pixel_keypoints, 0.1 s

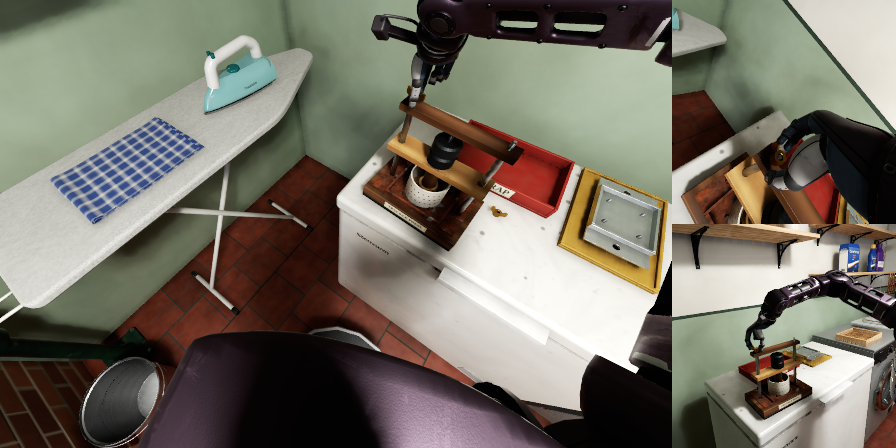R 149 -244 466, 0 49 87, 35 -81 46, 36, tips 13 15 104, 20 63 105, 5 63 105, -8 34 56, -18 33 50. Base. Head 15 60. Camera 553, 0 -49 -87

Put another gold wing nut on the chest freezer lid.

R601189500575316504581295496t500504500i500495500m500495500r500500500l500500499 B500500500
